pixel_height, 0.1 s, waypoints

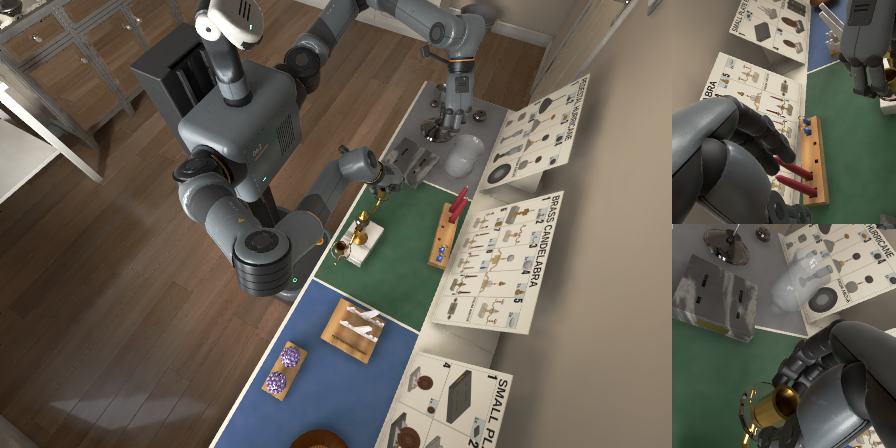R 139 808 526, -1 100 -3, 89 2 45, 35, tips 17 21 124, 26 73 125, 6 73 125, -13 40 66. L 305 673 659, 5 100 3, -4 -3 100, 39, tips 17 -19 124, 26 -74 125, 6 -75 125, -13 -40 66. Base. Camera 996, 0 89 45, 100 0 0

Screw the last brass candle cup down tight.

R382188189500512500487t500507500i499494500m500492500r500501499 L444122323498501500501t500500500i500500500m500500500r500500500 B500500500
